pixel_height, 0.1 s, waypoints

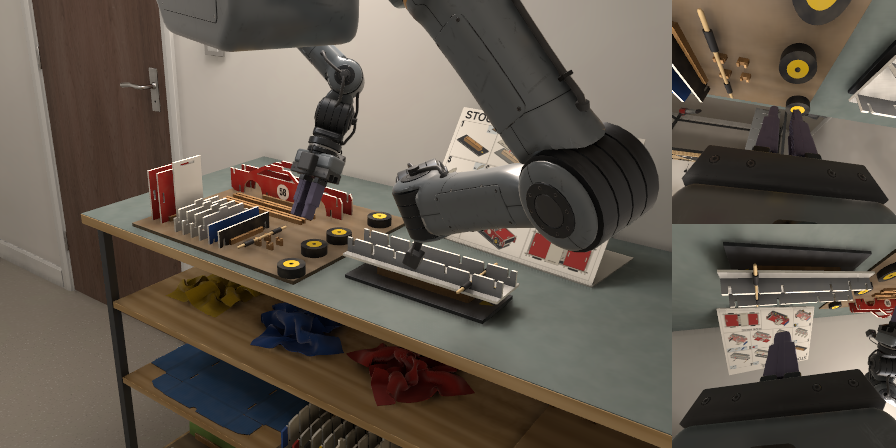R 183 429 1092, 28 56 78, -94 0 34, 0. L -66 504 1354, -31 87 -40, 79 0 -62, 18. Base. Camera 610, 0 37 93, 100 0 0

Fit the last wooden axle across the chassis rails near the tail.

R445224180500500501501 L274204106500500500500 B500500500
